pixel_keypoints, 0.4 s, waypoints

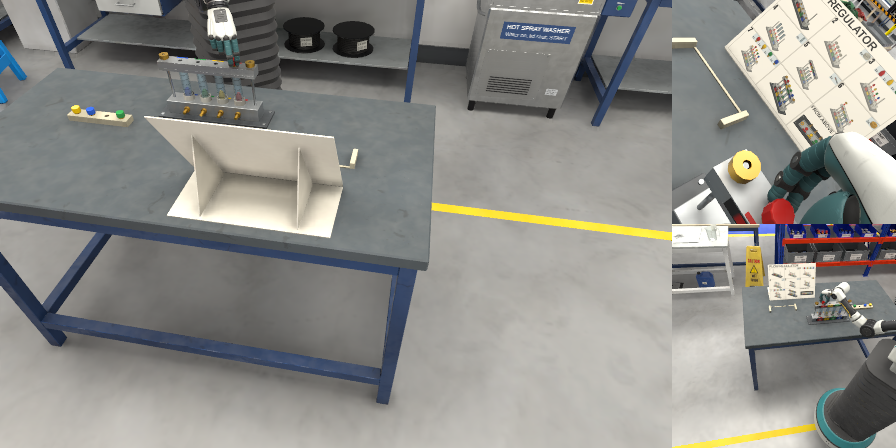R -301 -482 1338, 1 72 70, 26 67 -69, 16, tips 14 32 124, 23 62 125, 5 62 125, -10 43 56, -22 42 51. Base. Camera 1663, 1 -70 -71

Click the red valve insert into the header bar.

R390190499396248501398258496t500496500i500504500m500504500r500500500l500500500 B500500500
